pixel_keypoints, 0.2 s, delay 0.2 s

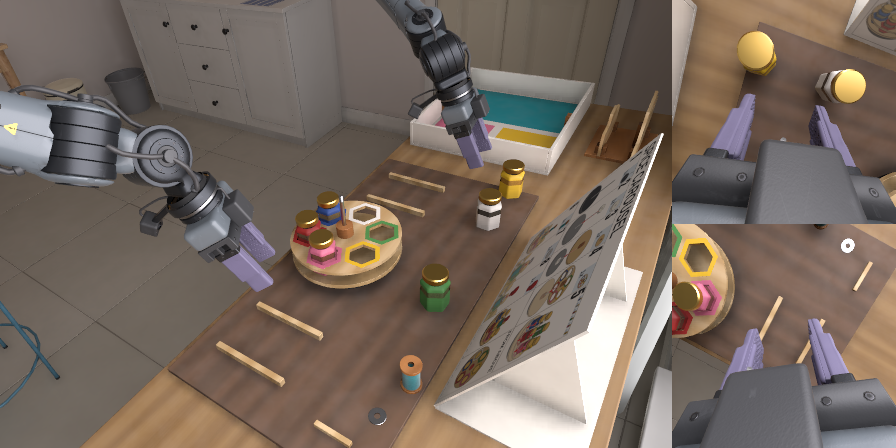R -105 59 674, 52 66 55, 5 61 -79, 50. L 292 -144 977, 45 80 40, -45 59 -67, 60. Base. Camera 1402, -10 -78 -62

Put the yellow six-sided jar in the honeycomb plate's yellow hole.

R368475500 L643311504662402508663374513 B500500500
